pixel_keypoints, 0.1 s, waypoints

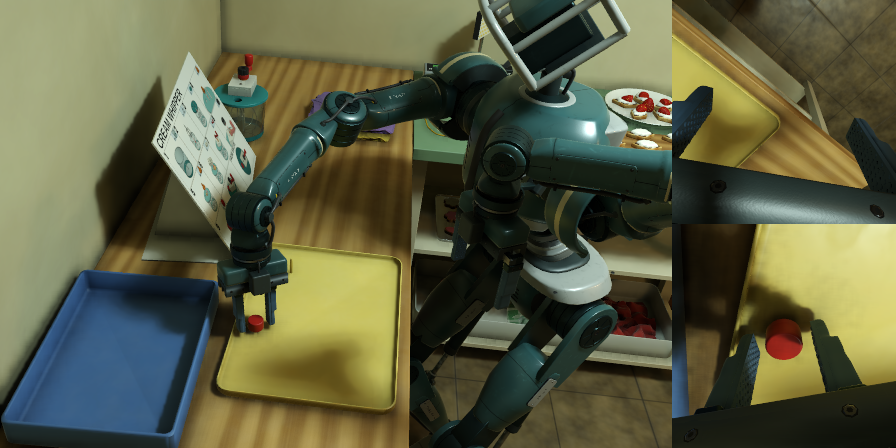R -140 168 1266, 0 90 44, 90 -19 39, 43. L 214 76 1081, -7 82 57, 40 55 -74, 110. Base. Camera 1758, 7 -82 -57

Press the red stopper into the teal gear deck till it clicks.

R416552500412644506426639494 L657476500 B500500500
